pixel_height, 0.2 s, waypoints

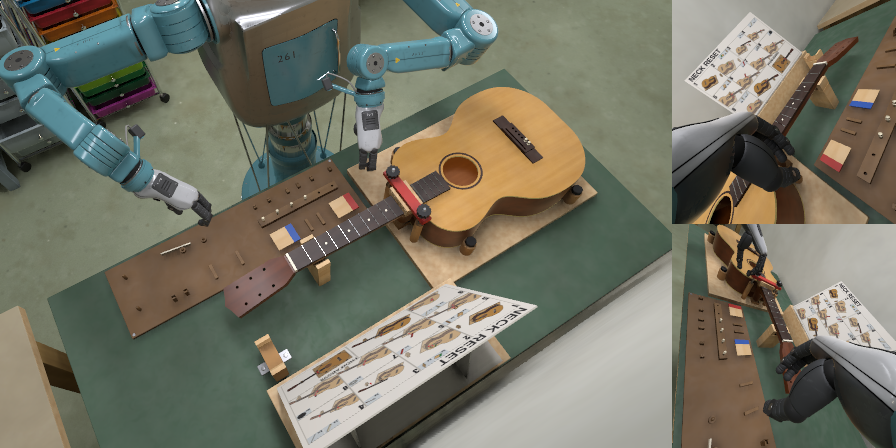R -298 885 466, 0 100 0, 95 0 -32, 41, tips 15 19 125, 24 74 126, 6 74 125. L 69 930 635, 0 100 0, -17 0 99, 18, tips 15 -31 125, 24 -63 125, 7 -63 125. Base. Camera 1089, 0 89 45, 100 0 0

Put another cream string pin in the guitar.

R190213204500500500500t500500500m500500499 L344167130500505500501t500500500i500501500m500501500 B500500500
